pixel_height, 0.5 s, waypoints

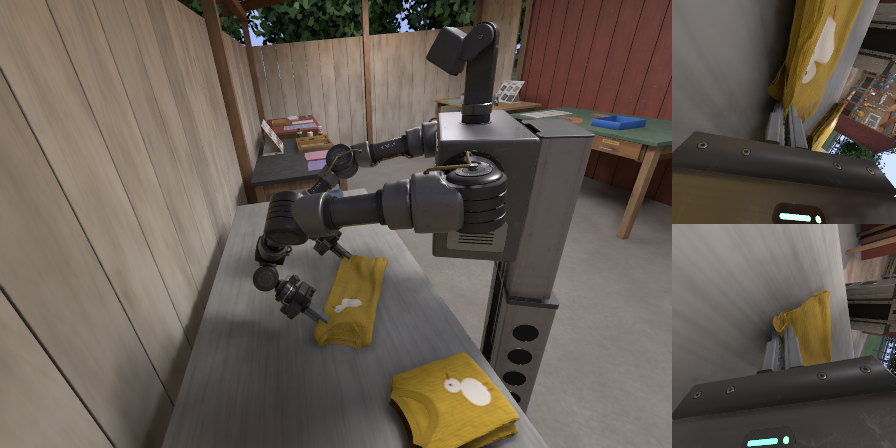R -18 658 1017, 70 69 -19, 67 -72 -17, 4. L -95 658 691, 73 65 -19, 63 -76 -17, 5. Base. Camera 680, -4 45 89, 100 9 0

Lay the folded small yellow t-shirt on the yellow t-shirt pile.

R346255024501500501510 L323318024500500501515
